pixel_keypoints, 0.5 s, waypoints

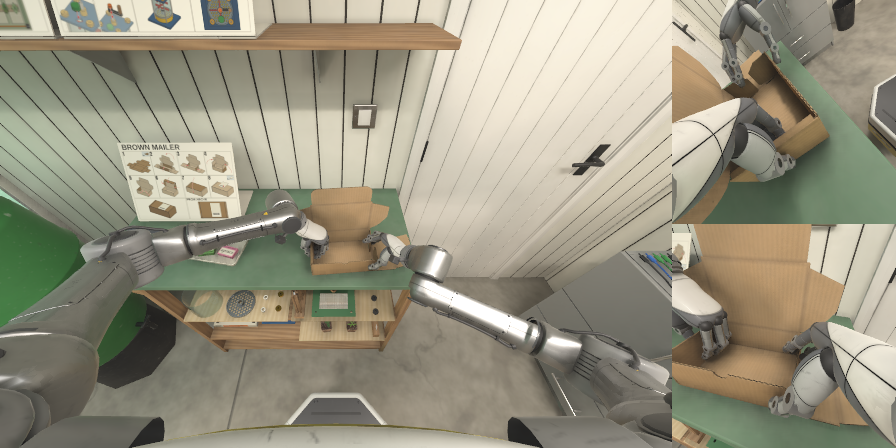R 111 107 760, -54 51 67, -2 -80 60, 81, tips 13 16 134, 25 111 135, 12 115 134, -11 115 131. L -79 104 803, -16 66 73, -99 -7 -16, 4, tips 17 -39 134, 25 -59 134, 7 -59 134, -11 -58 131. Base. Head 0 48. Camera 695, 0 -67 -74

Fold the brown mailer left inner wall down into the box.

R558522504534566506531530499t500500500i500502499m498499501r501499500 L471512502474545506478544501t500493498i499502499m500500500r500501499 B500500500
